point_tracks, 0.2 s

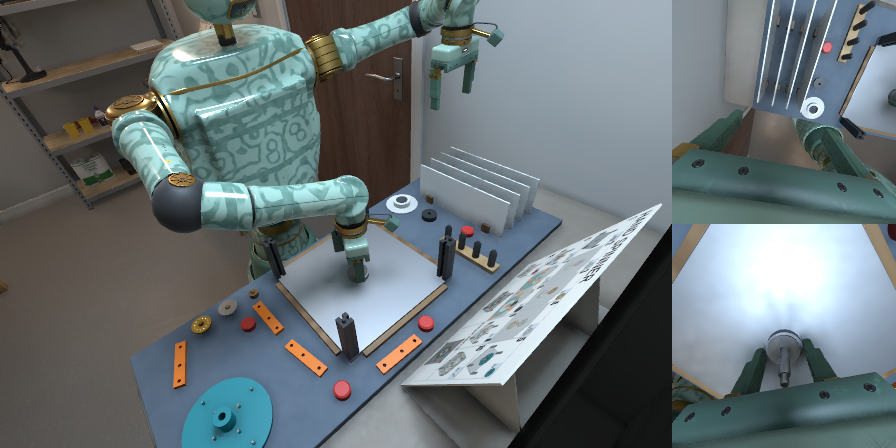R 50 102 795, 13 75 64, 14 63 -76, 51. L 282 -313 836, 13 75 65, -78 48 -40, 110. Base. Camera 1452, -13 -75 -65
0: (351.2, 228.5, 0.718)
1: (353.8, 256.1, 0.823)
2: (359.5, 278.4, 0.768)
10: (455.2, 41.2, 0.758)
11: (432.9, 104.1, 0.810)
12: (467.0, 86.3, 0.862)
base: (0.000, 0.000, 0.000)

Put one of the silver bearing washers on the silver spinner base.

0: (351.4, 228.6, 0.718)
1: (353.5, 254.9, 0.827)
2: (360.0, 280.2, 0.764)
10: (455.1, 41.1, 0.758)
11: (432.8, 104.1, 0.810)
12: (467.0, 86.3, 0.862)
